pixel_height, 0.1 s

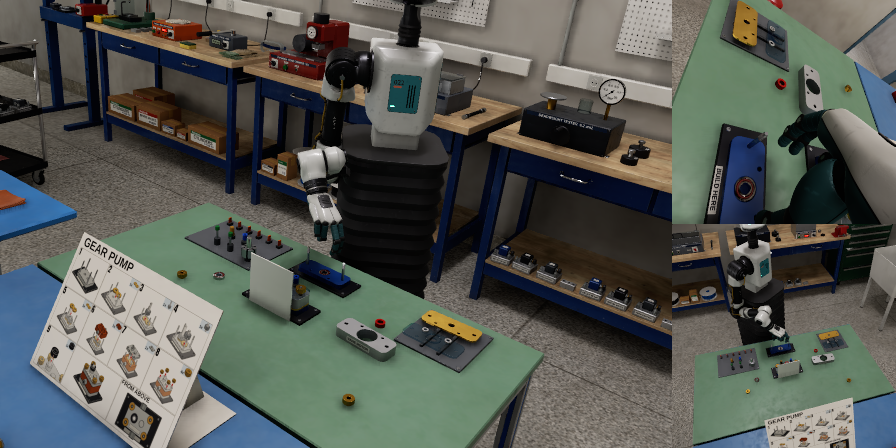R 50 792 1553, -1 100 -1, 50 -1 -87, 68, tips 15 5 124, 24 89 125, 6 88 125, -10 40 66, -22 39 60. Base. Camera 905, 4 43 90, 100 -9 0

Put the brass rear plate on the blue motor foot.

R326243113500500500501t500500500i500500500m500501500l500500500 B498503507
